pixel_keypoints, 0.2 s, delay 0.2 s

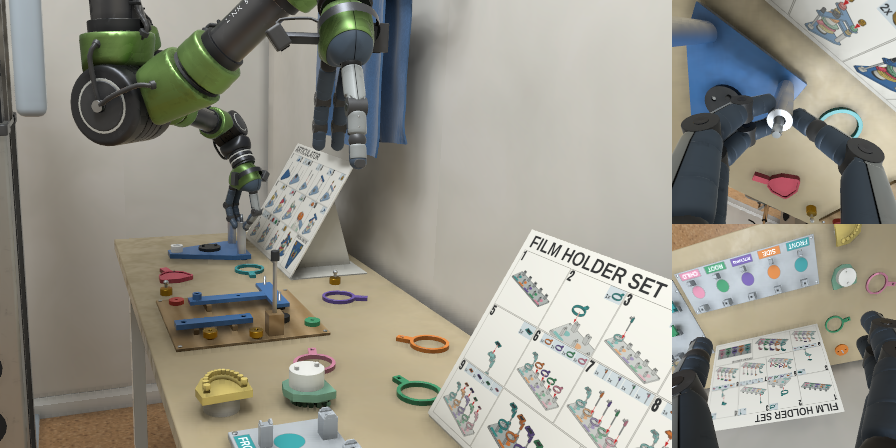R 7 -87 803, -3 97 22, -21 -22 95, 126, tips 0 -75 146, 12 74 147, -12 74 147. L -232 -1 1800, -10 96 25, 77 23 -59, 11, tips 0 14 144, 12 -15 146, -12 -13 146. Base. Camera 481, 3 -98 -22

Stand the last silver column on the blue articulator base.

R509215500t500500500i500500500m500500500 L409427500411501498400495502t500506501i500494500m500494500 B500500500
